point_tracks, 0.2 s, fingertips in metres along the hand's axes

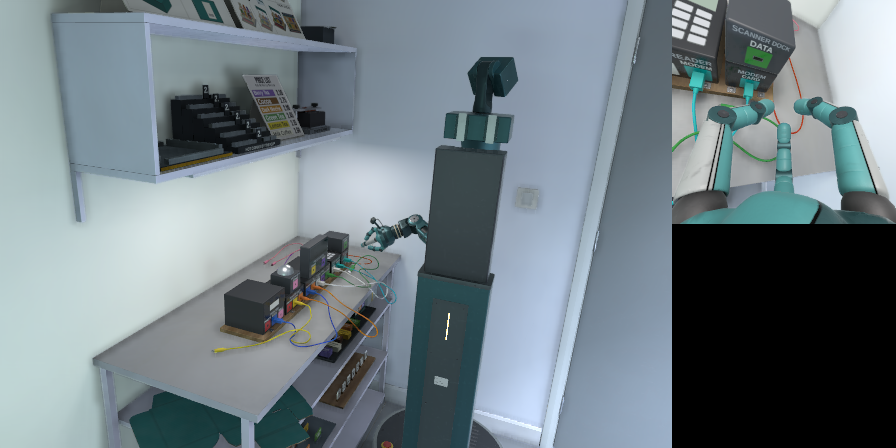R 138 85 2131, -63 30 71, 69 -21 70, 28, tips 0 -22 152, 20 11 153, -20 11 153. Base. Camera 1671, 4 -95 -30
0: (385.7, 234.6, 2.046)
1: (362.8, 243.6, 2.115)
2: (369.9, 241.0, 2.148)
3 thumb: (0.000, -0.022, 0.152)
4 index: (0.020, 0.011, 0.153)
5 middle: (-0.020, 0.011, 0.153)
base: (0.000, 0.000, 0.000)

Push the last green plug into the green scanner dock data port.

0: (383.7, 232.5, 2.050)
1: (362.2, 243.0, 2.123)
2: (370.1, 241.5, 2.154)
3 thumb: (0.000, -0.023, 0.153)
4 index: (0.020, 0.012, 0.153)
5 middle: (-0.020, 0.012, 0.153)
